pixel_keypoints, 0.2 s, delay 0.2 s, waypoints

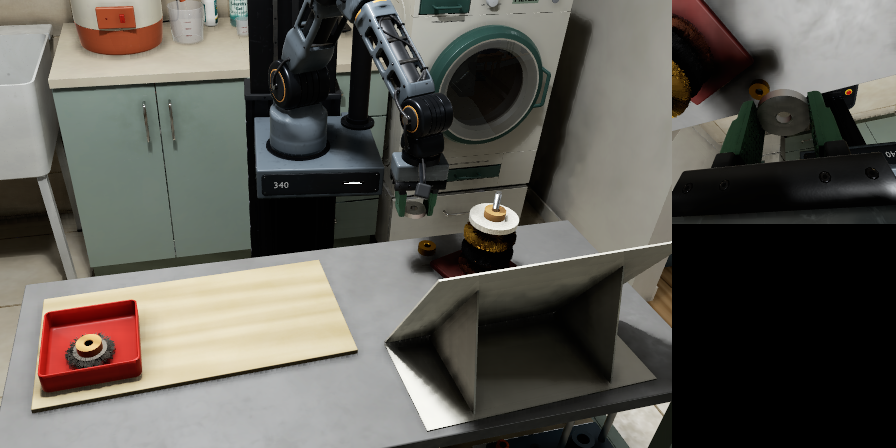R 149 -35 1237, -4 82 57, -99 4 -13, 43. Camera 814, 4 -82 -57

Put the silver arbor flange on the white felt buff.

R631344461635433463606434464
